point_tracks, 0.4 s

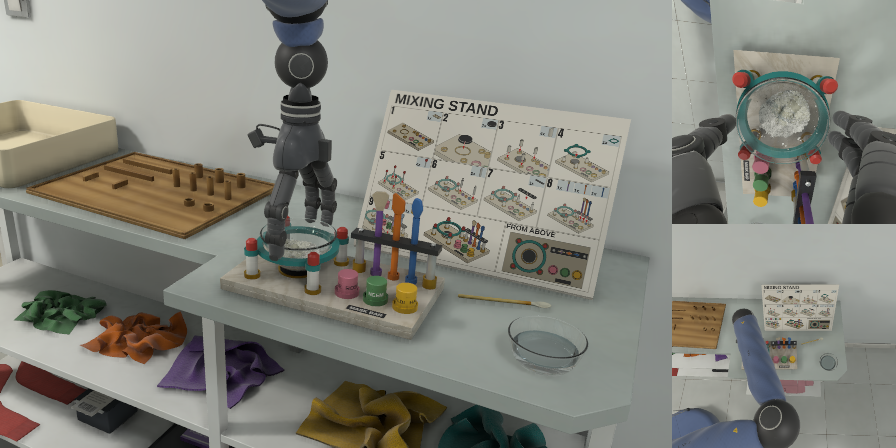R -59 8 1048, -3 92 39, 41 -34 85, 126, tips 0 -75 176, 15 74 178, -15 73 178. Base. Camera 518, 3 -92 -40
0: (299.2, 156.2, 1.001)
1: (276.3, 245.3, 0.986)
2: (317.8, 213.0, 1.110)
3: (0.000, -0.075, 0.176)
4: (0.015, 0.074, 0.178)
5: (-0.015, 0.073, 0.178)
base: (0.000, 0.000, 0.000)

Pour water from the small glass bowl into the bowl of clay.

0: (298.9, 144.0, 0.993)
1: (275.9, 233.6, 0.978)
2: (317.7, 202.4, 1.102)
4: (0.015, 0.074, 0.177)
